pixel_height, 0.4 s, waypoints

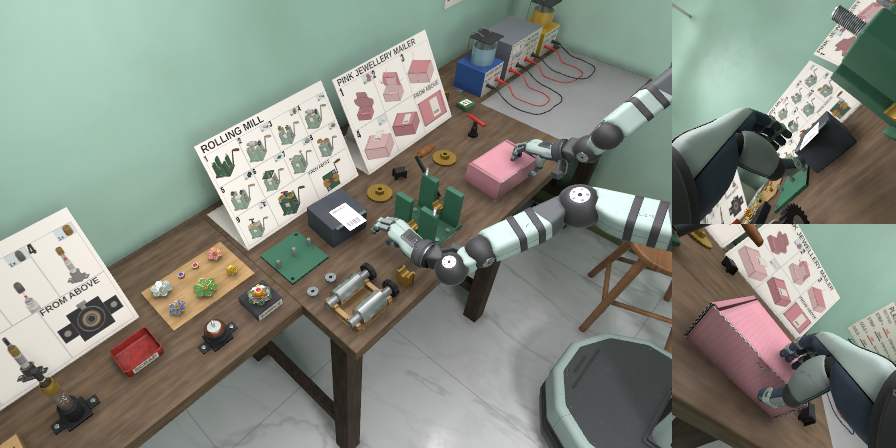R 518 930 1104, -19 95 23, -61 -30 73, 53, tips 13 8 105, 17 73 105, 4 75 105, -11 71 102. L 101 891 809, -51 68 52, 49 73 -48, 29, tips 13 -19 104, 18 -61 105, 3 -61 105, -10 -61 103. Base. Camera 996, -2 72 69, 100 2 0

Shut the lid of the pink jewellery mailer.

R524160083500500500497t500500500i501497500m500497501r500500500 L384234105500500500499t500500500i500500500m500500500r500500500 B500500500
